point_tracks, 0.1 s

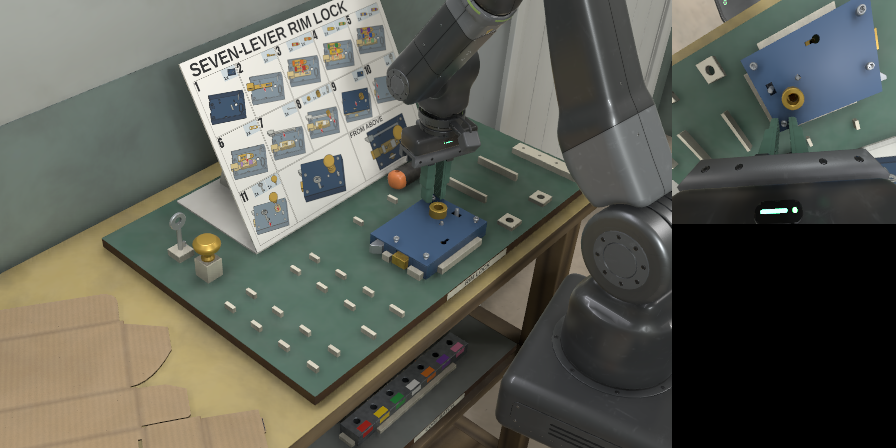R 155 -51 1407, -2 80 60, -89 26 -37, 13. Base. Camera 1694, 2 -79 -61
0: (439.2, 125.8, 1.334)
1: (441.2, 188.3, 1.413)
2: (423.4, 193.5, 1.401)
base: (0.000, 0.000, 0.000)

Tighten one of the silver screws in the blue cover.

0: (439.2, 125.8, 1.335)
1: (437.8, 189.3, 1.411)
2: (426.9, 192.4, 1.403)
